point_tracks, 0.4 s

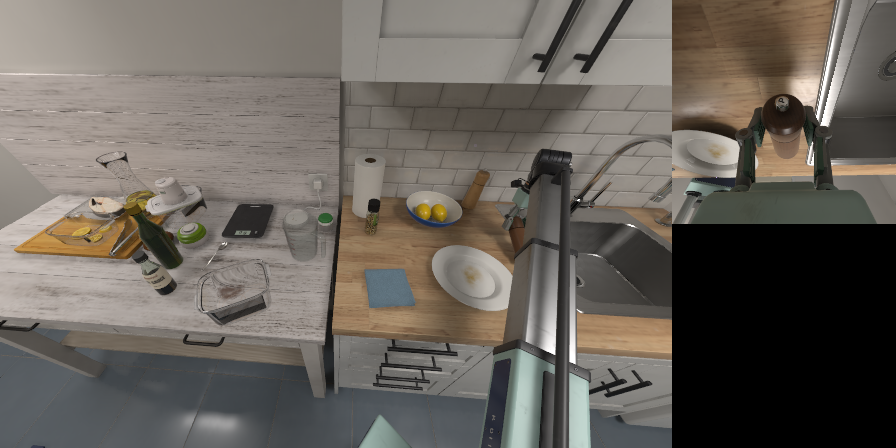R 629 7 787, -1 83 56, 100 5 -5, 46. Base. Camera 600, 0 -75 -66
0: (531.1, 194.2, 0.720)
1: (504.3, 224.5, 0.789)
2: (523.6, 225.4, 0.786)
base: (0.000, 0.000, 0.000)

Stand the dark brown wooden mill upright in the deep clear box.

0: (549.4, 192.4, 0.655)
1: (518.8, 224.4, 0.729)
2: (536.6, 225.2, 0.727)
